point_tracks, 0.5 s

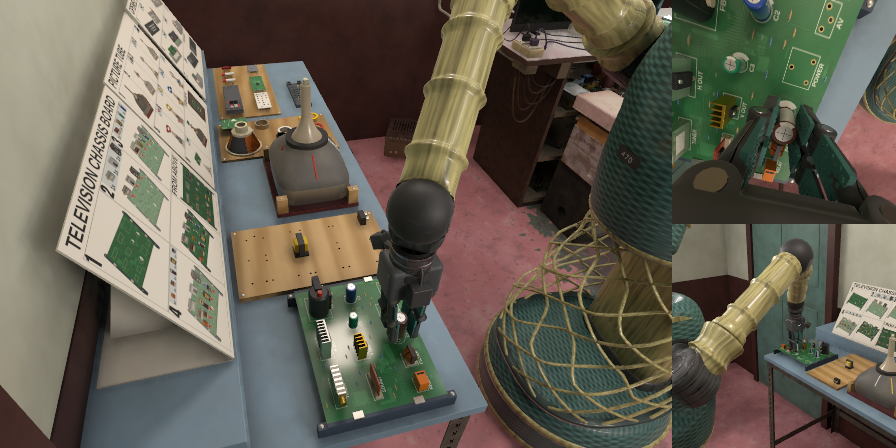R 104 159 735, -2 76 65, 97 -15 21, 22. Camera 658, 2 -76 -65
0: (408.1, 269.5, 0.657)
1: (386.7, 323.1, 0.731)
2: (410.7, 318.1, 0.739)

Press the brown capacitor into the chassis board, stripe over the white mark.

0: (408.5, 272.0, 0.660)
1: (393.3, 323.9, 0.735)
2: (405.0, 321.4, 0.740)
